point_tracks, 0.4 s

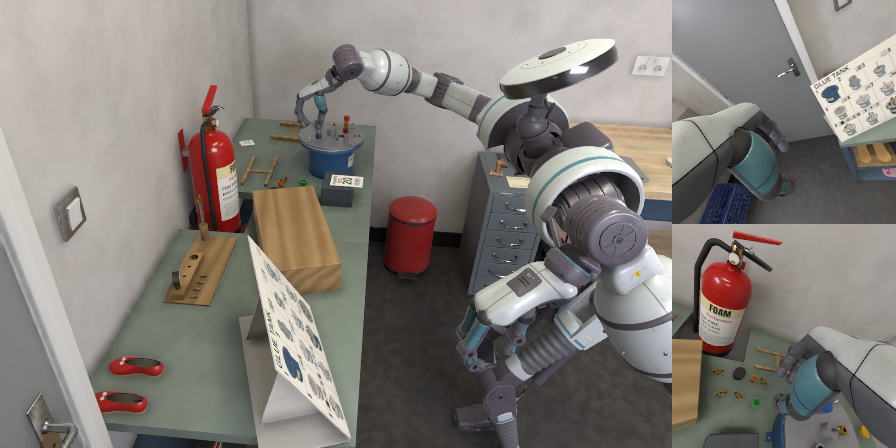R -84 -345 1810, -3 83 56, -90 -27 35, 28, tips 21 34 153, 34 82 155, 9 83 155. L 245 197 833, -3 83 56, 94 -16 29, 40, tips 21 -27 153, 30 -88 155, 6 -88 154. Base. Camera 1006, 3 -83 -56
0: (310.8, 88.0, 1.743)
1: (316.7, 123.6, 1.801)
2: (304.3, 120.7, 1.818)
3: (0.021, 0.034, 0.153)
4: (0.034, 0.082, 0.155)
5: (0.009, 0.083, 0.155)
10: (506.6, 290.8, 0.766)
11: (506.8, 344.2, 0.842)
12: (473.8, 352.9, 0.825)
13: (0.021, -0.027, 0.153)
14: (0.030, -0.088, 0.155)
15: (0.006, -0.088, 0.154)
base: (0.000, 0.000, 0.000)

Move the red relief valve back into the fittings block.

0: (325.8, 76.9, 1.804)
1: (330.8, 111.8, 1.861)
2: (319.3, 108.8, 1.881)
4: (0.034, 0.083, 0.155)
5: (0.009, 0.082, 0.155)
10: (506.4, 290.7, 0.766)
11: (506.8, 344.2, 0.842)
12: (473.7, 353.0, 0.825)
